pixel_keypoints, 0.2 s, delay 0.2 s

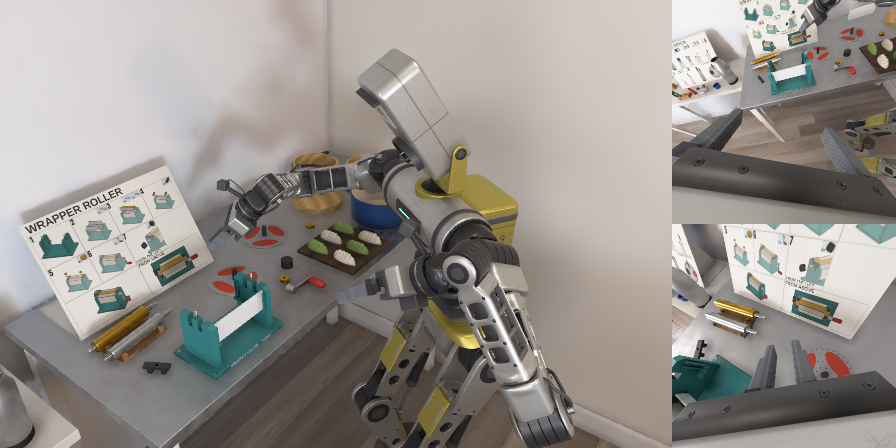R -307 47 1432, -71 62 34, -4 -51 86, 22. L 57 125 1005, -68 31 67, 71 4 70, 110. Base. Camera 1794, -1 -86 -51

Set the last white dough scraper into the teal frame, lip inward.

R400470529369512544377500542 L583580500 B500500500
